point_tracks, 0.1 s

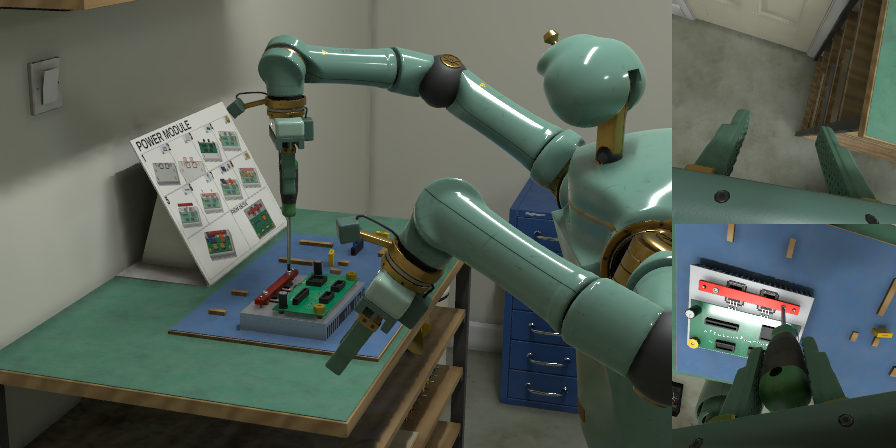R -83 -69 1922, 1 96 29, -17 -29 94, 33. L 11 149 1318, -55 76 36, 24 -27 93, 60. Camera 702, 1 -96 -29
0: (284.9, 114.2, 1.887)
1: (288.4, 187.0, 1.897)
2: (284.5, 179.1, 1.947)
10: (402.1, 274.4, 1.275)
11: (352.0, 337.6, 1.356)
12: (336.1, 363.2, 1.281)

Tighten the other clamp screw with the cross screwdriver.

0: (284.0, 113.8, 1.888)
1: (281.5, 185.5, 1.905)
2: (290.0, 179.9, 1.941)
10: (401.8, 274.8, 1.275)
11: (351.8, 338.0, 1.355)
12: (335.9, 363.5, 1.280)
